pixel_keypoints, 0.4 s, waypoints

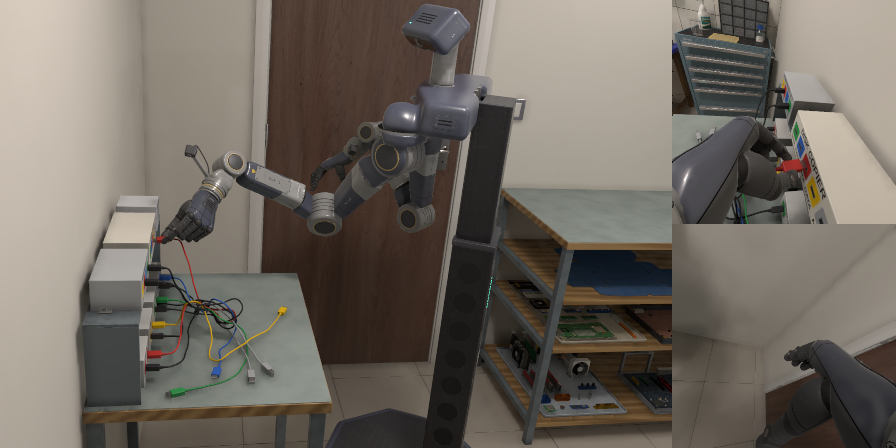R -19 -111 2239, -8 93 36, -95 -18 26, 96, tips 15 -12 123, 21 106 124, 4 106 125, -13 107 122, -28 104 102. L -385 30 1553, -74 67 0, -33 -36 87, 3, tips 17 -34 125, 18 -60 126, 7 -45 63, -10 -43 56, -22 -41 51. Base. Camera 834, 8 -93 -36

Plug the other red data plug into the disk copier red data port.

R496396500 L372466500333517499334521502t504479492i502521492m500500500r500501500l500500500 B500500500
